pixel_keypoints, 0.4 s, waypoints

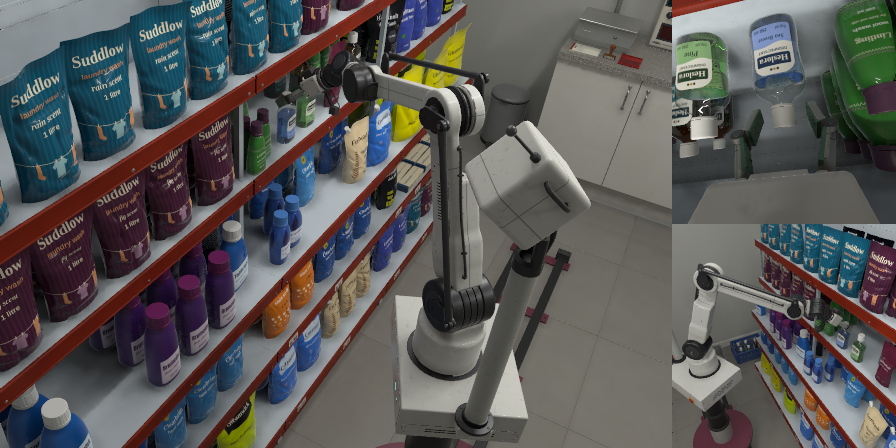R -149 -380 2054, -73 22 64, -48 51 -72, 65. Base. Camera 1446, 8 -78 -62

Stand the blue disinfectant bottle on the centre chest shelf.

R481291498461305500445321496 B500500500
